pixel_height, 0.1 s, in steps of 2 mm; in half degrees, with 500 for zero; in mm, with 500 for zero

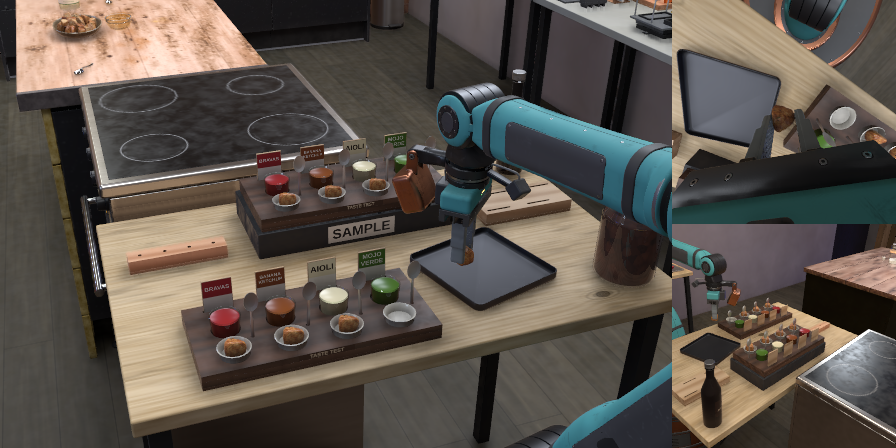R 194 667 1085, 0 100 0, -45 0 -89, 30. Camera 1587, 0 50 87, 100 0 0

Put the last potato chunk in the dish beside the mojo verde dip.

R459248464499478500499
